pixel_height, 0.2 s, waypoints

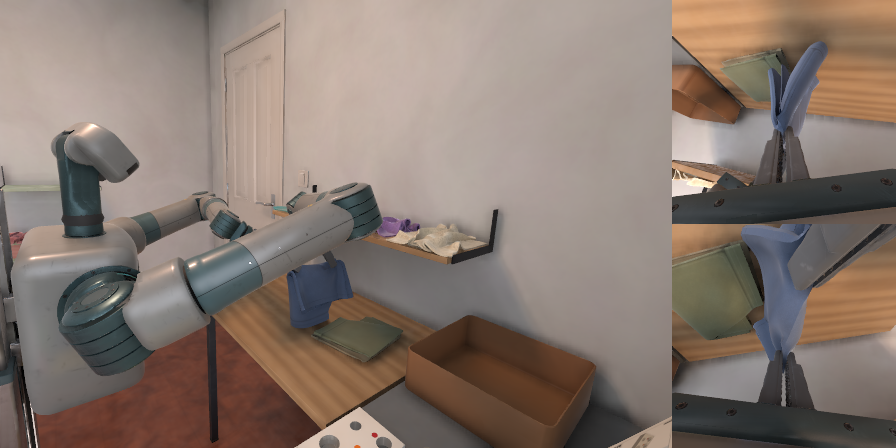R 0 336 1071, 37 79 49, -52 -26 81, 6. L -114 339 1007, 78 57 27, -51 32 80, 6. Base. Camera 564, 1 19 98, 100 -4 0

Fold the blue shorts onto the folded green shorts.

R331263220502486498499 L299270217500485497499 B500500500
